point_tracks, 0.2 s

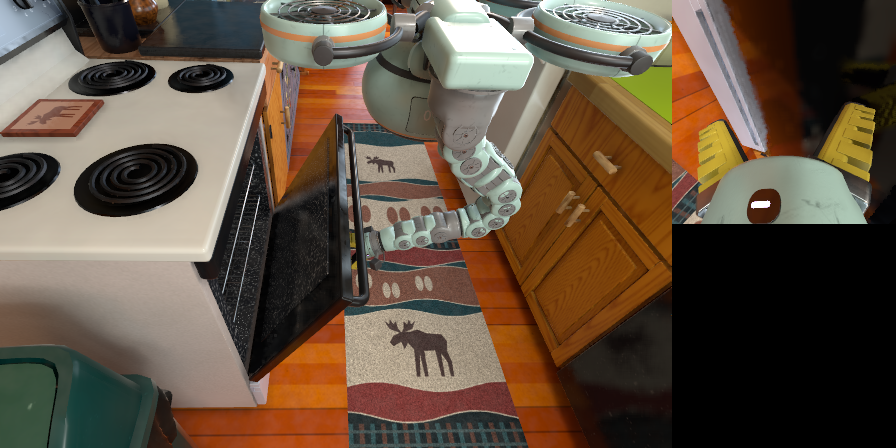R 14 84 988, -92 28 28, -40 -63 -67, 87. Camera 1365, 3 -69 -73
0: (379.2, 240.8, 0.954)
1: (346.7, 262.0, 1.024)
2: (332.4, 240.9, 0.952)

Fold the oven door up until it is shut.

0: (361.6, 236.2, 0.938)
1: (329.6, 257.9, 1.007)
2: (313.9, 236.3, 0.935)
